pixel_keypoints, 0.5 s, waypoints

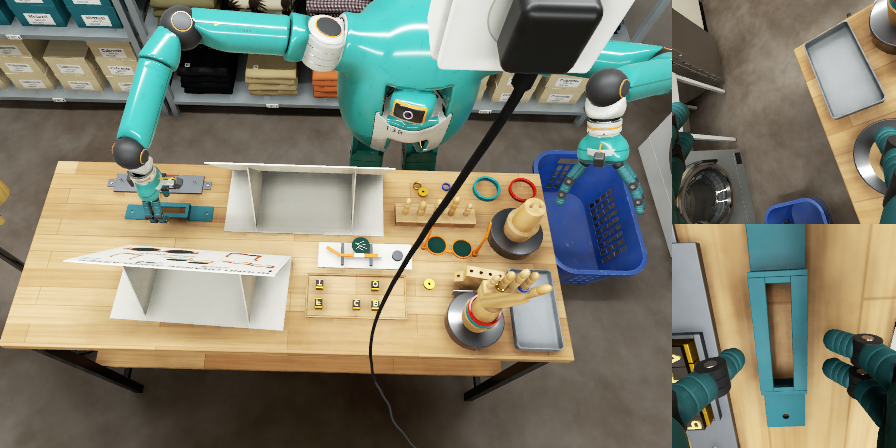R -447 -49 1287, -1 45 90, -2 89 -45, 55, tips 0 -37 145, 12 36 146, -12 36 147. L 546 -46 1033, 15 90 40, -83 -11 55, 126, tips 0 75 145, 12 -74 147, -12 -74 147. Base. Camera 2066, 1 -45 -89

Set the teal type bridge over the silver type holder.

R317441519334459516329492519t500500500i500500500m500500499 L764383500 B500500500
